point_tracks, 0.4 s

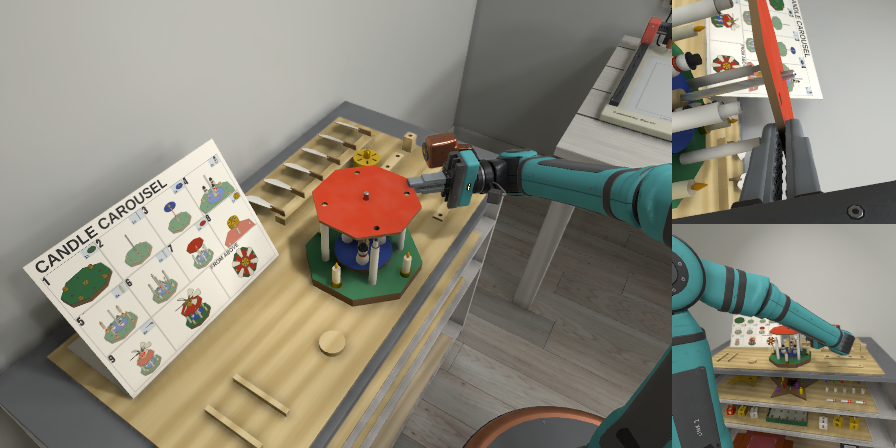R 153 -76 1012, -98 13 -14, 1 -71 -70, 5. Base. Camera 834, 0 -72 -70
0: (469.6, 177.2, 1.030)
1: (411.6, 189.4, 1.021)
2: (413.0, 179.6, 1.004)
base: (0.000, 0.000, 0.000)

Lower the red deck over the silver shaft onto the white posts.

0: (466.9, 188.7, 1.050)
1: (410.1, 199.5, 1.039)
2: (411.3, 191.8, 1.024)
